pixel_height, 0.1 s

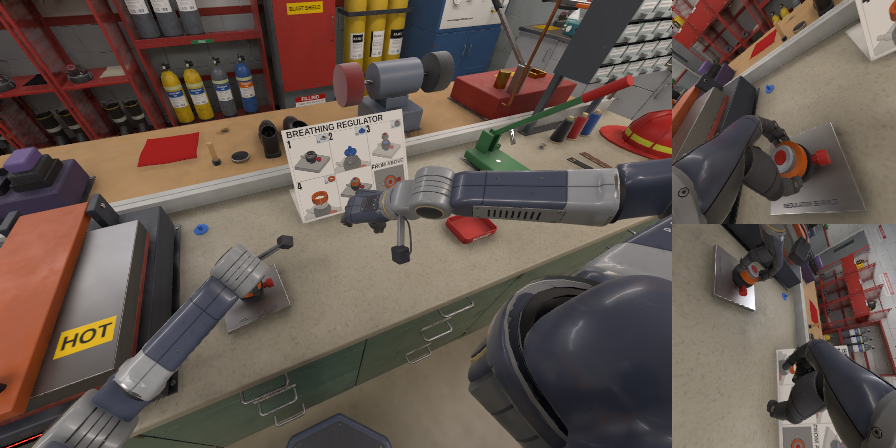R 65 465 420, 11 91 41, -96 0 28, 33, tips 15 13 125, 15 80 125, 6 43 74, -10 40 66, -21 39 60. L -218 570 330, 1 100 1, 67 0 -75, 52, tips 18 -13 124, 25 -79 125, 6 -80 125, -10 -43 56, -22 -42 51. Base. Head -22 47. Camera 652, 0 73 68, 100 0 0

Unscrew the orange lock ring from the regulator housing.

R362226187t500500499i500500500m500500500r500500500l500500500 L246283083499456501485t497477496i498516497m500515497r500500500l500500500 B500500500
